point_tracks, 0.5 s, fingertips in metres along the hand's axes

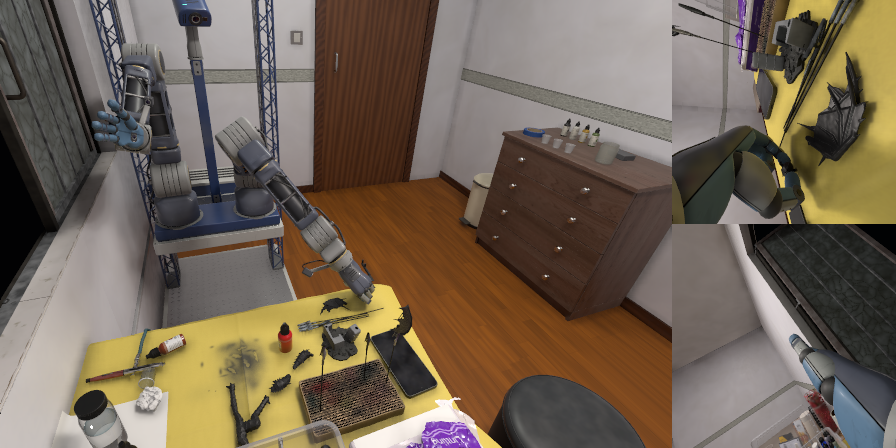R -356 -182 676, 91 14 -39, -41 9 -91, 24, tips 47 87 62, 22 118 84, 4 129 86, -15 122 81. L 74 199 952, 35 62 70, -58 -45 68, 6, tips 14 -23 91, 15 -47 92, 5 -37 57, -8 -35 50. Camera 1393, 4 -85 -52
0: (107.1, 125.3, 0.723)
1: (158.2, 129.0, 0.695)
2: (137.9, 125.5, 0.656)
3 thumb: (0.047, 0.087, 0.062)
4 index: (0.022, 0.118, 0.084)
5 middle: (0.004, 0.129, 0.086)
6 ring: (-0.015, 0.122, 0.081)
10: (348.5, 273.7, 0.867)
11: (359.7, 294.2, 0.961)
12: (365.8, 299.9, 0.943)
13 thumb: (0.014, -0.023, 0.091)
14 index: (0.015, -0.047, 0.092)
15 middle: (0.005, -0.037, 0.057)
16 ring: (-0.008, -0.035, 0.050)

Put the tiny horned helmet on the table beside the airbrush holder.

0: (107.0, 125.3, 0.723)
1: (158.2, 129.0, 0.696)
2: (137.6, 125.5, 0.655)
3 thumb: (0.046, 0.087, 0.062)
4 index: (0.022, 0.120, 0.081)
5 middle: (0.004, 0.128, 0.086)
6 ring: (-0.015, 0.121, 0.082)
10: (347.9, 276.5, 0.873)
11: (359.6, 297.2, 0.964)
12: (364.7, 302.0, 0.949)
13 thumb: (0.015, -0.025, 0.090)
14 index: (0.017, -0.041, 0.090)
15 middle: (0.005, -0.037, 0.056)
16 ring: (-0.008, -0.035, 0.049)
